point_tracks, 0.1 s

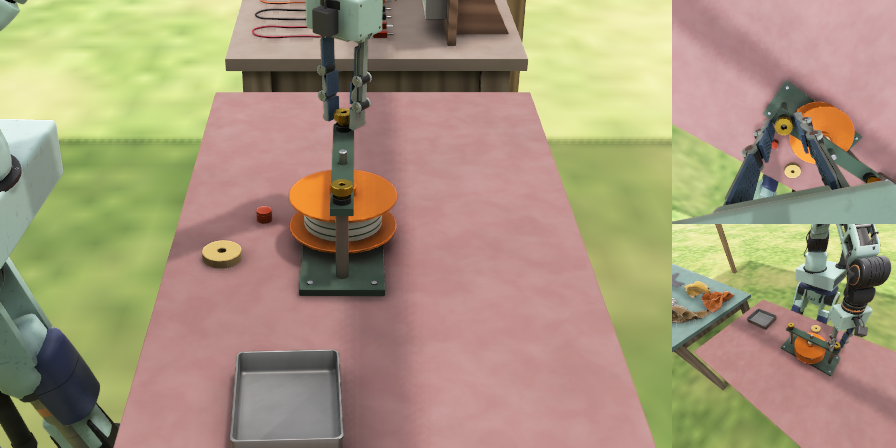R 12 -169 1571, 1 87 50, 76 32 -56, 37. Base. Camera 805, -1 -86 -50
0: (343.1, 30.5, 1.511)
1: (328.4, 103.4, 1.587)
2: (358.2, 113.5, 1.555)
base: (0.000, 0.000, 0.000)

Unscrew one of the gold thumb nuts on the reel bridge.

0: (342.4, 30.6, 1.511)
1: (335.0, 101.2, 1.594)
2: (350.2, 115.8, 1.548)
